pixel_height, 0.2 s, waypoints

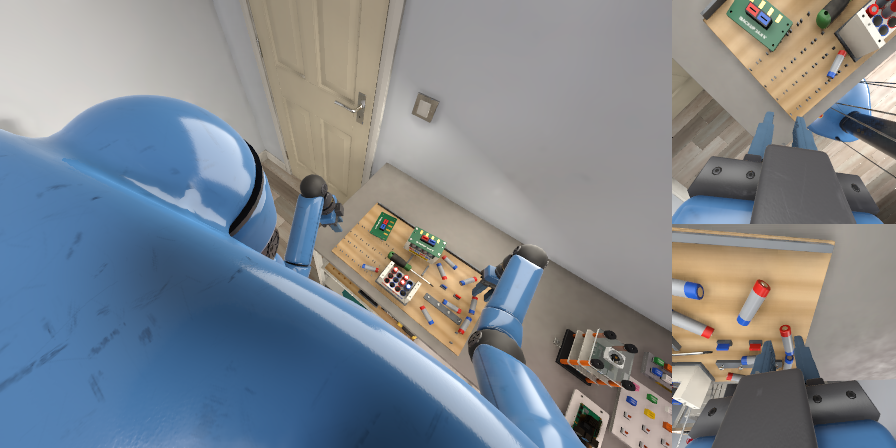R 511 811 161, -15 95 -26, 89 1 -46, 30. L 8 718 390, 32 95 -2, -6 0 -100, 30. Base. Camera 874, 0 88 48, 100 0 0

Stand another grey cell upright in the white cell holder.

R481294062495502501500 L337224156 B500500500
